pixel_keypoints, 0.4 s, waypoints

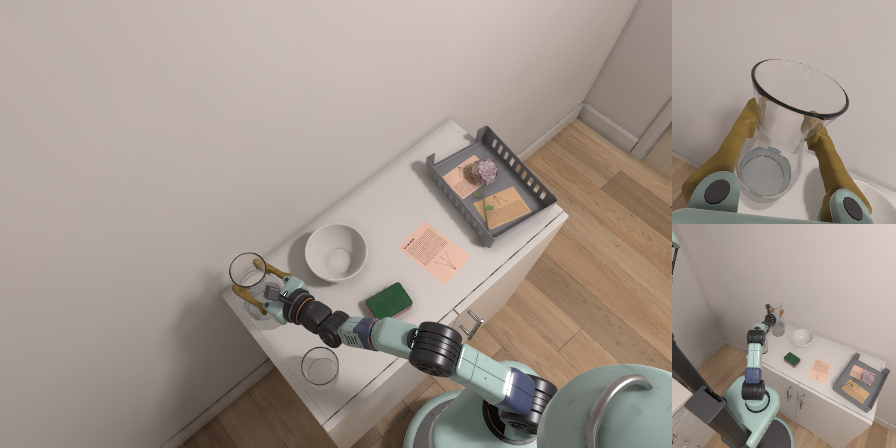R -176 112 1049, -79 -37 49, 57 -74 36, 53. Camera 1965, -6 -46 -88

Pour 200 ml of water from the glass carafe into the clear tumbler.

R464633462407612458427577464
